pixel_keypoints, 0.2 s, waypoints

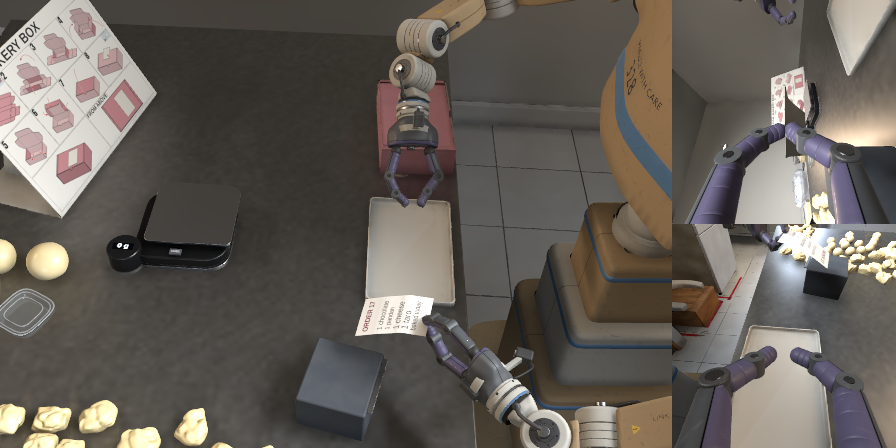R 137 -45 1409, -2 98 -20, -100 -2 0, 12, tips 0 -15 146, 0 14 147. L 142 152 1188, -61 -58 54, -2 69 72, 0, tips 0 8 146, 0 -5 146. Base. Camera 1114, 2 -69 -72

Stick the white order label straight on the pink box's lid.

R575366499586461500565461499t500500500i500500500 L648730500592657501593642498t500497498i500503499 B482325540
